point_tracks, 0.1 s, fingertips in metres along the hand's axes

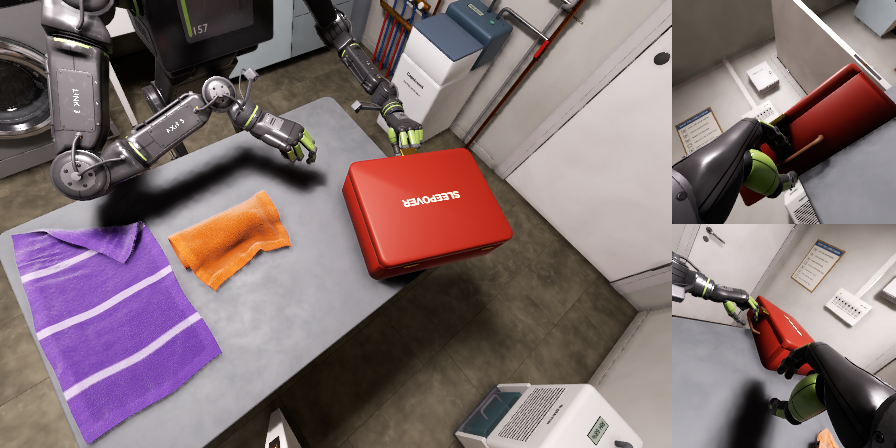R -88 -165 807, 26 52 81, 93 10 -36, 36, tips 15 21 125, 24 72 126, 6 73 125, -10 40 66, -22 40 59. L 188 -177 917, 14 98 16, -28 -12 95, 28, tips 15 -25 125, 24 -68 125, 6 -68 125, -10 -40 66, -22 -39 59. Base. Camera 737, 16 -44 -88
0: (279.3, 117.0, 0.709)
1: (288.6, 155.1, 0.817)
2: (309.2, 155.7, 0.797)
3 thumb: (0.015, 0.021, 0.125)
4 index: (0.024, 0.072, 0.126)
5 middle: (0.006, 0.073, 0.125)
6 ring: (-0.010, 0.040, 0.066)
7 little: (-0.022, 0.040, 0.059)
10: (398.0, 114.6, 0.898)
11: (398.7, 159.7, 0.940)
12: (406.9, 158.5, 0.894)
13 thumb: (0.015, -0.025, 0.125)
14 index: (0.024, -0.068, 0.125)
15 middle: (0.006, -0.068, 0.125)
16 ring: (-0.010, -0.040, 0.066)
17 little: (-0.022, -0.039, 0.059)
base: (0.000, 0.000, 0.000)

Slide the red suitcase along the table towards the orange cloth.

0: (279.4, 117.0, 0.709)
1: (288.6, 155.2, 0.817)
2: (309.2, 155.7, 0.797)
3 thumb: (0.015, 0.021, 0.124)
4 index: (0.023, 0.073, 0.126)
7 little: (-0.021, 0.040, 0.059)
10: (398.0, 114.6, 0.898)
11: (399.6, 159.6, 0.935)
12: (406.0, 158.6, 0.899)
13 thumb: (0.015, -0.032, 0.125)
14 index: (0.024, -0.063, 0.125)
15 middle: (0.006, -0.063, 0.125)
17 little: (-0.021, -0.039, 0.059)
